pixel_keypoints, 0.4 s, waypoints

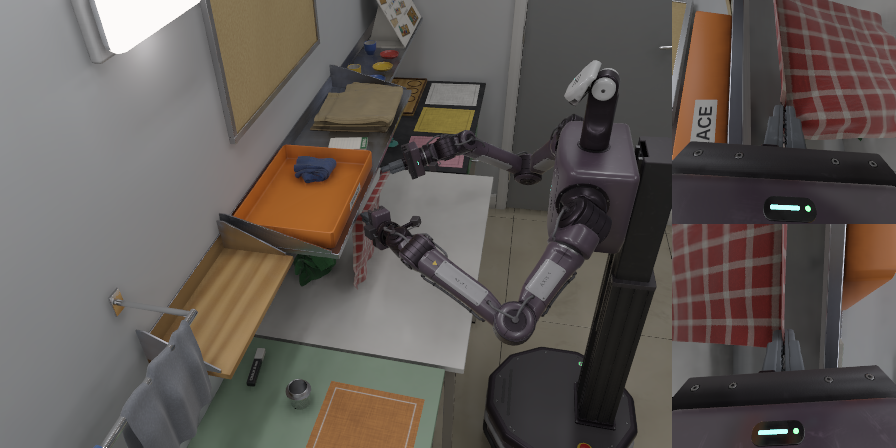R 160 -173 1935, -94 34 8, -32 -74 -60, 2. L 86 -20 1740, -42 -33 85, 17 89 43, 2. Base. Camera 1324, -8 -80 -59

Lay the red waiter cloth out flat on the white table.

R618438510586468517583458514 L590550513570539515569533518
